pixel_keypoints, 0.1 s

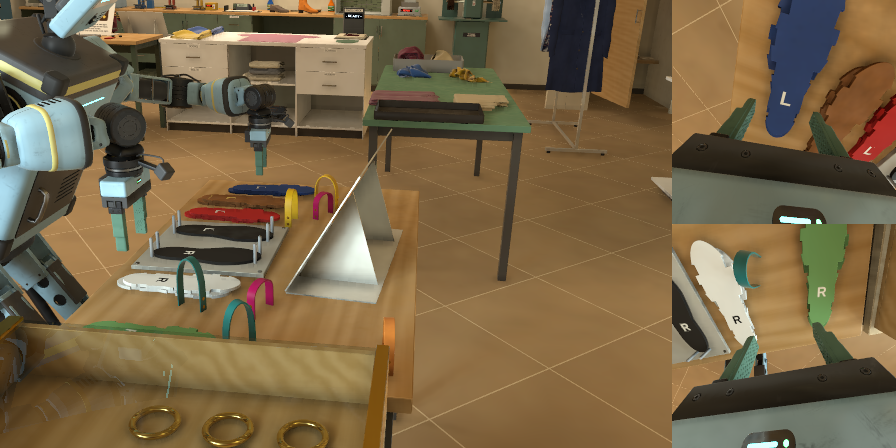R -377 21 1255, 0 93 36, -12 36 -93, 76. L -221 -169 2012, -2 93 36, -2 36 -93, 76. Base. Camera 636, 2 -93 -35

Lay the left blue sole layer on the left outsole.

R292424500308502500287531500 L425355500424422500428408500 B503500500
